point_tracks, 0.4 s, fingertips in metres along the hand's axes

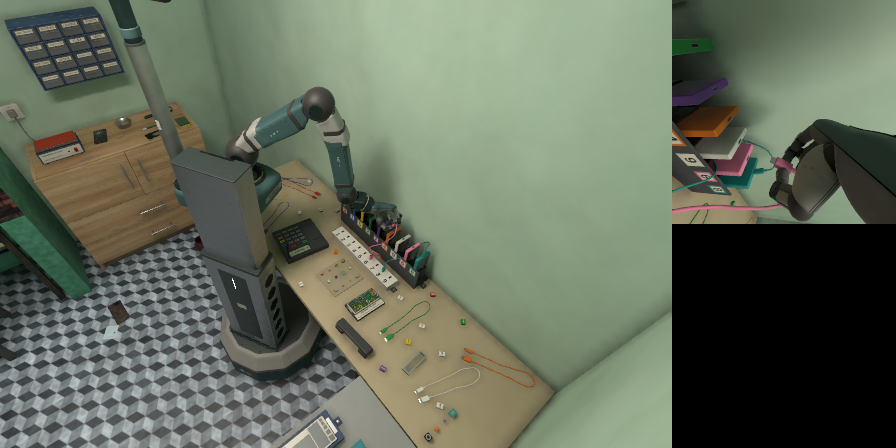R 227 19 1356, 45 88 15, 86 -48 19, 0, tips 18 37 105, 19 57 106, 7 45 63. Base. Camera 1249, 1 -69 -73
0: (380.5, 200.2, 1.338)
1: (391.8, 229.2, 1.354)
2: (396.1, 226.7, 1.358)
3 thumb: (0.018, 0.037, 0.105)
4 index: (0.019, 0.057, 0.106)
5 middle: (0.007, 0.045, 0.063)
base: (0.000, 0.000, 0.000)

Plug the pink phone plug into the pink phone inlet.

0: (397.6, 211.5, 1.335)
1: (411.3, 240.4, 1.328)
2: (415.2, 238.0, 1.335)
3 thumb: (0.020, 0.050, 0.097)
4 index: (0.022, 0.044, 0.098)
